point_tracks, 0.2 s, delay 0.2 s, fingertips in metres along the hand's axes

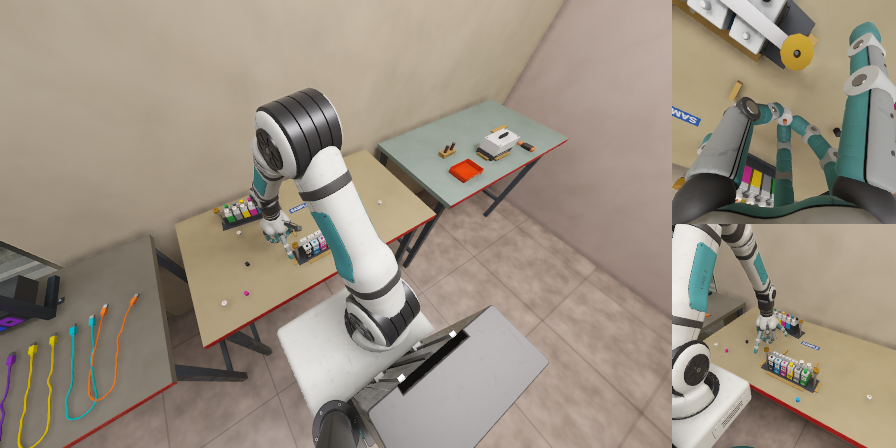R -222 53 894, -1 57 82, -97 19 -14, 12, tips 0 -14 146, 96 -32 142, 9 12 146, -8 10 147, -93 -30 143. Base. Camera 861, 0 -58 -82
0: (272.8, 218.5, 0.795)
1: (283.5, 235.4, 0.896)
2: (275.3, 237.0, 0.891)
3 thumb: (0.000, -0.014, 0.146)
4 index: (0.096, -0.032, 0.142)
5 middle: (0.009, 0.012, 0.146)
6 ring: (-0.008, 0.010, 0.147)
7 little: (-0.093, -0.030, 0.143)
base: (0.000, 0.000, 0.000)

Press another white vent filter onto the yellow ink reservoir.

0: (299.5, 207.1, 0.788)
1: (306.0, 225.8, 0.887)
2: (301.0, 226.8, 0.885)
3 thumb: (0.000, 0.002, 0.136)
4 index: (0.094, -0.031, 0.143)
5 middle: (0.000, 0.000, 0.137)
6 ring: (0.002, -0.003, 0.138)
7 little: (-0.090, -0.029, 0.144)
